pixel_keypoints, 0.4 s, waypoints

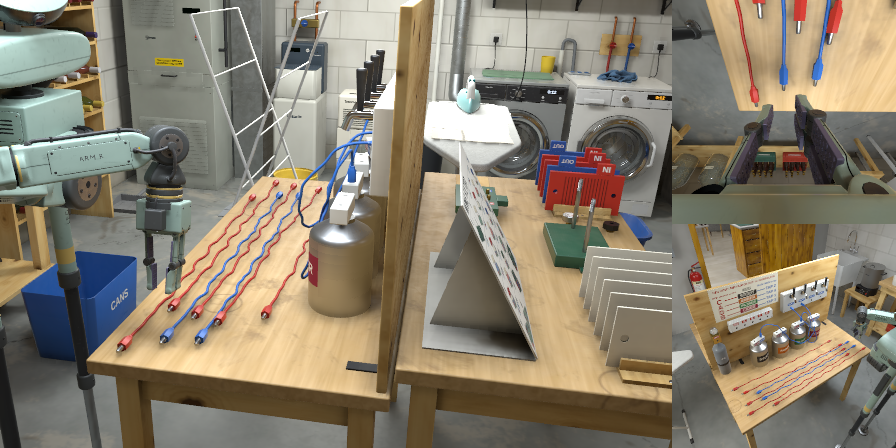R -315 102 1182, -7 98 16, 99 9 -14, 27. Base. Camera 1458, 3 -93 -36

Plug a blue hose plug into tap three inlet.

R335558546323649545346652545 B500500500
